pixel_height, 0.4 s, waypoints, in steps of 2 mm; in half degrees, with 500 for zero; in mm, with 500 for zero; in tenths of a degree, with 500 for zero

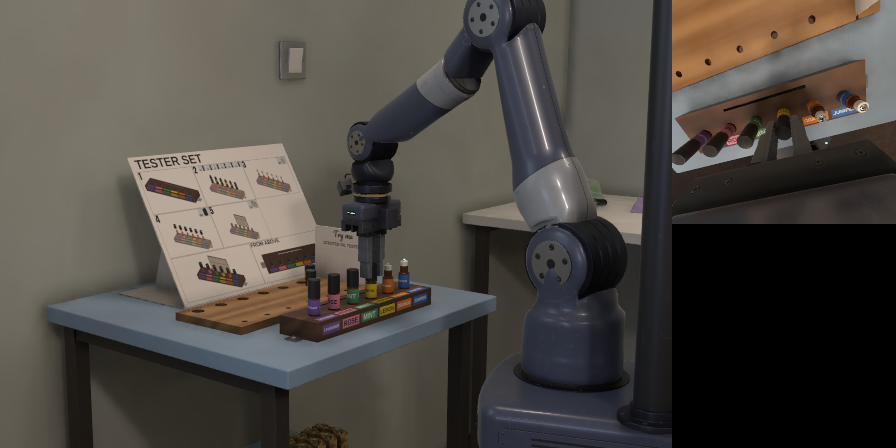R 61 357 1655, 0 100 0, 64 1 77, 20. Base. Camera 1240, 0 16 99, 100 0 0

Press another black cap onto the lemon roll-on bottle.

R370272439500500500480 B500500500
